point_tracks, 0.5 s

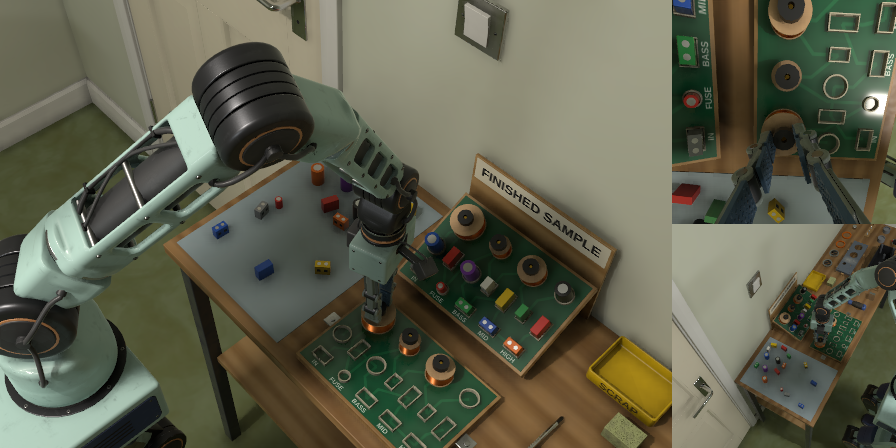R 68 124 1278, 1 64 77, -50 67 -55, 25. Base. Camera 1131, -1 -63 -77
0: (380.7, 255.4, 1.186)
1: (384.6, 291.3, 1.290)
2: (371.4, 312.0, 1.266)
base: (0.000, 0.000, 0.000)

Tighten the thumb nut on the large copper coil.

0: (380.8, 255.3, 1.185)
1: (384.4, 301.8, 1.278)
2: (371.7, 301.0, 1.279)
